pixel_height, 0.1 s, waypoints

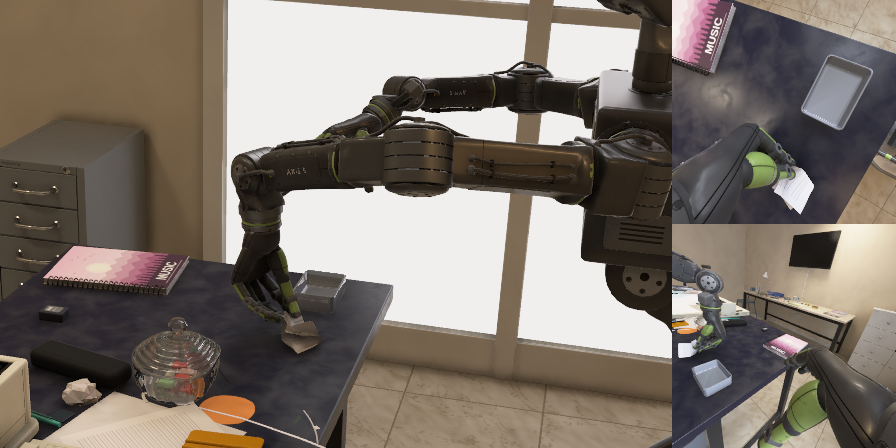R 30 618 1905, -12 83 -54, -94 -27 -19, 96, tips 15 -12 123, 21 106 124, 4 106 125, -13 107 122, -28 104 102. L -41 718 1551, 53 75 -40, 57 -66 -48, 0, tips 16 -40 126, 23 -52 126, 4 -51 126, -13 -47 121, -28 -49 109. Camera 756, 1 35 94, 100 -4 0

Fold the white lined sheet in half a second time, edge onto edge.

R338178138 L285314029507501507501t501475490i497512495m500505497r500499500l500499500
